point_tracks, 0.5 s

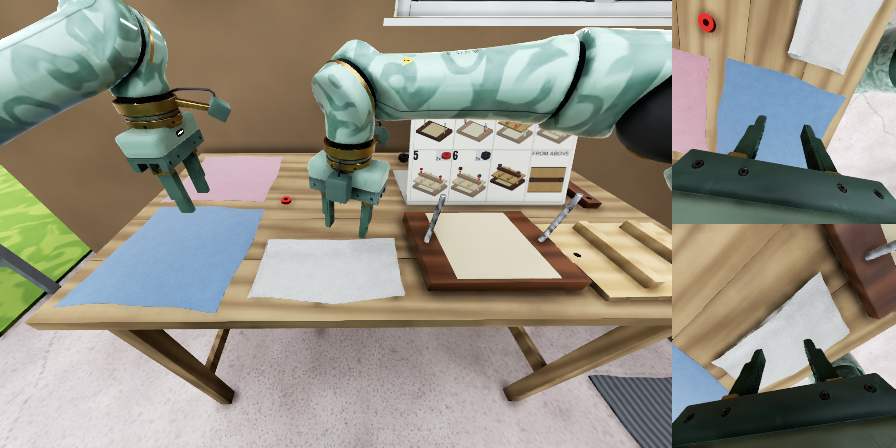R 18 0 400, 0 75 66, 91 28 -32, 54. L -246 -50 389, 0 75 66, 2 66 -75, 49. Base. Head -3 41. Camera 360, 0 -75 -66
0: (347.7, 160.3, 0.321)
1: (326.6, 217.6, 0.412)
2: (365.0, 229.2, 0.388)
10: (156.9, 121.7, 0.309)
11: (183.4, 206.4, 0.363)
12: (201.5, 183.8, 0.415)
base: (0.000, 0.000, 0.000)
head: (-0.050, 0.721)

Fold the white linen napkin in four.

0: (333.5, 183.8, 0.334)
1: (314.2, 238.6, 0.416)
2: (354.2, 242.1, 0.409)
10: (157.1, 121.7, 0.310)
11: (183.5, 206.4, 0.363)
12: (201.6, 183.8, 0.415)
